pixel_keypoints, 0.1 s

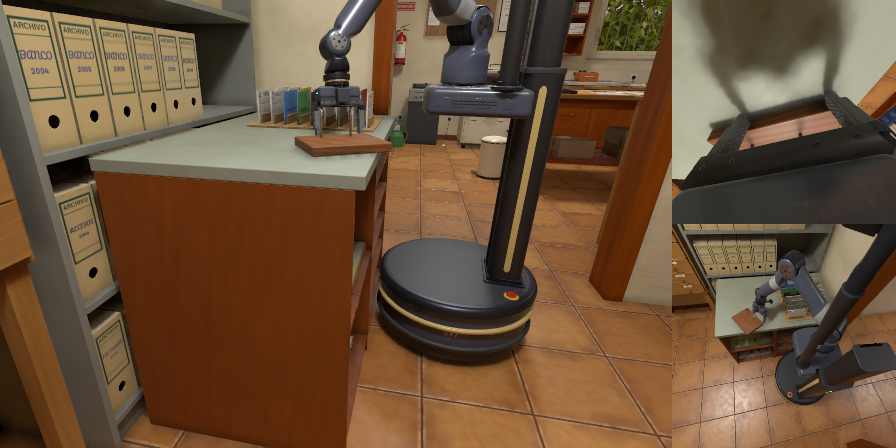R 10 -239 1032, 6 98 20, 93 -12 33, 110. Base. Camera 968, 1 -93 -38

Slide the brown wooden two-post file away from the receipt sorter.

R500294502480365501525362502
